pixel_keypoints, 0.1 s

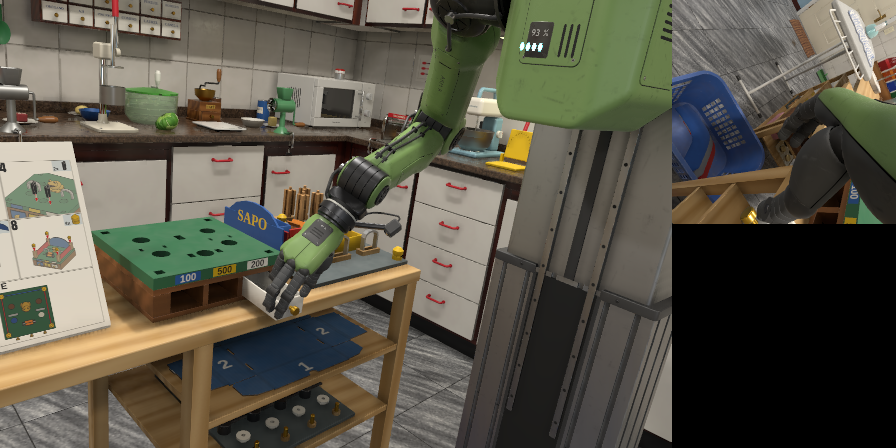R -72 120 849, -40 81 43, -49 21 -85, 69, tips 15 5 124, 24 88 125, 6 88 125, -10 41 66. Base. Camera 1225, 12 -95 -28

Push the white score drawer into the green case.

R485543496469614496440643501t500500500i500500500m500500500r500500500 B500500500
